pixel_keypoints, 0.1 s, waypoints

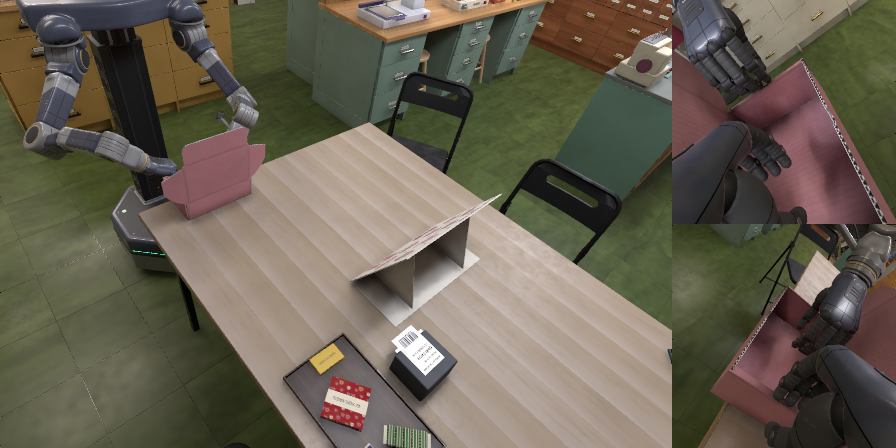R -542 -120 1290, -10 68 72, 76 -42 50, 23, tips 15 28 124, 21 65 126, 4 67 126, -12 67 121, -27 69 109. L -408 -162 1401, -13 70 70, 64 -48 60, 42, tips 15 -19 124, 21 -76 125, 4 -75 125, -13 -76 121, -27 -79 109. Base. Camera 992, 11 -69 -71

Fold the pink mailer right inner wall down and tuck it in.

R323401504323449500339441505t500501499i500507502m500502501r500500500l500499500 L381377490390415489379424494t500499500i500503500m500501500r500502500l499502500 B500500500
